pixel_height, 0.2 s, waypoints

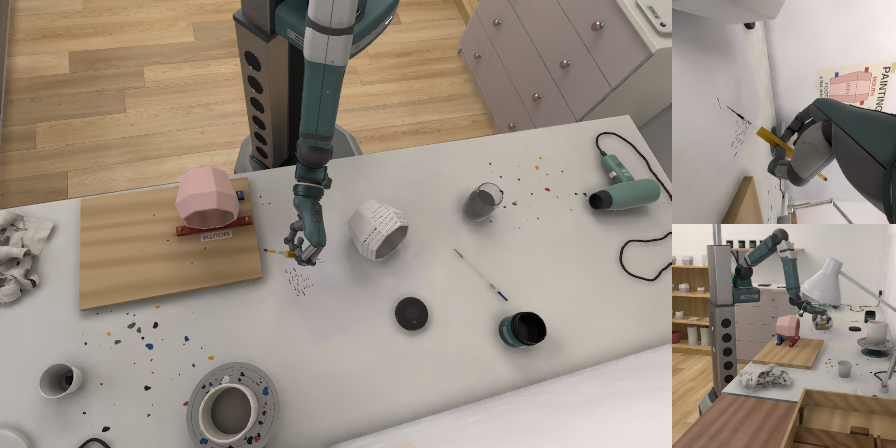R 2 815 261, -48 70 -52, 48 -28 -83, 3, tips 18 31 106, 19 55 108, 6 42 69. Base. Camera 891, 11 91 39, 99 -12 0

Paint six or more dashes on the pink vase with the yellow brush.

R286250097500503499498t500501499i500498499m500500500 B500500500
